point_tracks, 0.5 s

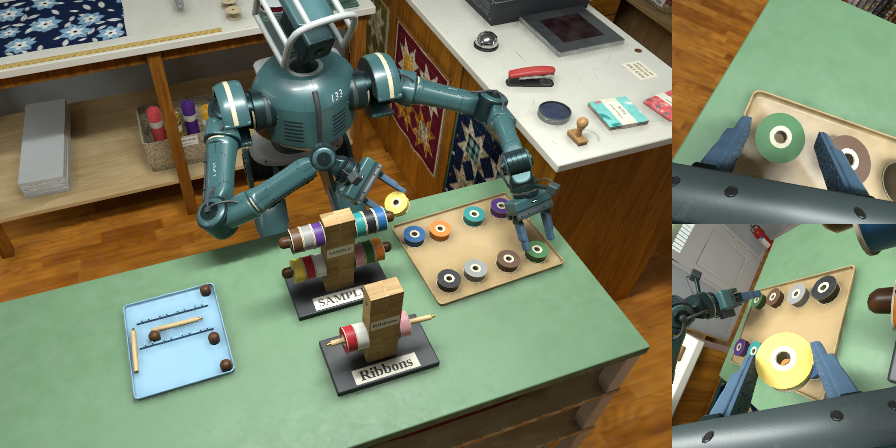R 143 -55 1512, 83 51 21, -50 86 -11, 57. L 512 43 1555, 30 94 16, -88 34 -34, 68. Base. Camera 1219, -1 -69 -73
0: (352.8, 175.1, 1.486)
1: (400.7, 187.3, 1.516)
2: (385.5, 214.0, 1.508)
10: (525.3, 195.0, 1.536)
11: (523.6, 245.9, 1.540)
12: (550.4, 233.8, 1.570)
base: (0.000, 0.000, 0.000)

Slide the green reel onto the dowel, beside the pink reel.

0: (352.8, 175.1, 1.486)
1: (399.9, 188.7, 1.516)
2: (386.4, 212.6, 1.508)
10: (523.9, 202.3, 1.553)
11: (522.6, 252.7, 1.557)
12: (549.2, 240.5, 1.586)
